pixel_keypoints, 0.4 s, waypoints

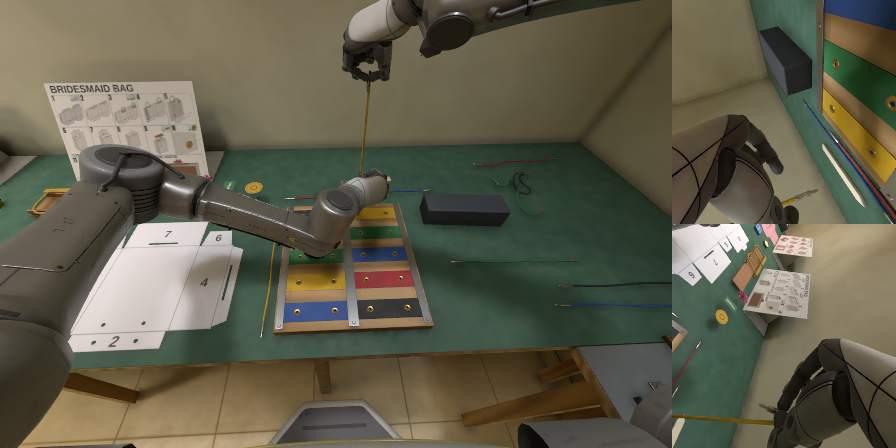R 66 -292 514, 16 15 98, -96 -21 19, 0, tips 18 42 122, 20 58 122, 7 49 68, -11 46 60. L 65 -108 668, -18 -44 88, -98 14 -13, 23, tips 15 -23 122, 17 -78 123, 7 -47 81, -11 -43 72. Base. Head -2 49. Camera 556, 0 -66 -75

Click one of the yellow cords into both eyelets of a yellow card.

R529199500t500507498i501492495m500499500r500499501 L538461500515438499533435501t500501500i500499500m500500500r500500500 B500500500
